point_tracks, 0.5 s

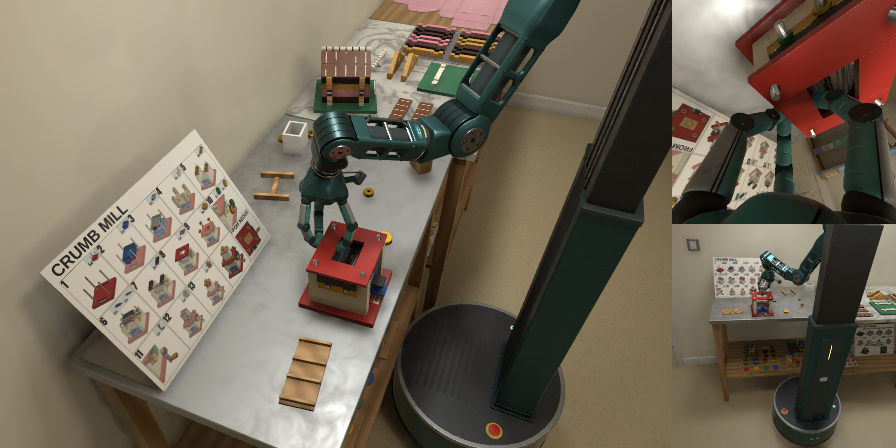R -33 33 1004, -9 91 40, 15 41 -90, 21, tips 0 -5 152, 38 22 152, -6 3 151. Base. Camera 1700, 0 -72 -69
0: (323.1, 182.8, 0.956)
1: (317.1, 235.2, 1.022)
2: (319.7, 244.1, 0.986)
3: (0.000, -0.005, 0.152)
4: (0.038, 0.022, 0.152)
5: (-0.006, 0.003, 0.151)
base: (0.000, 0.000, 0.000)

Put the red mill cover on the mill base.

0: (323.3, 182.4, 0.959)
1: (317.7, 235.2, 1.023)
2: (320.0, 243.2, 0.990)
3: (0.000, 0.019, 0.137)
4: (0.007, 0.004, 0.140)
5: (0.020, -0.012, 0.130)
